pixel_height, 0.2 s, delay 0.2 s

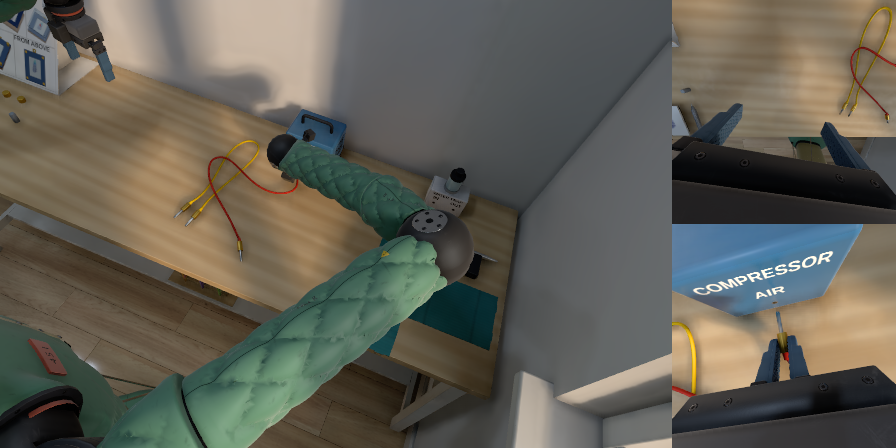R -5 917 790, 17 87 45, 93 1 -36, 13. L -501 646 842, 0 100 0, 83 0 -56, 110. Base. Camera 952, 9 82 56, 99 -11 0

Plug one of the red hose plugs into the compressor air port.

R300169035500500500487 L090063306500500500500 B500500500
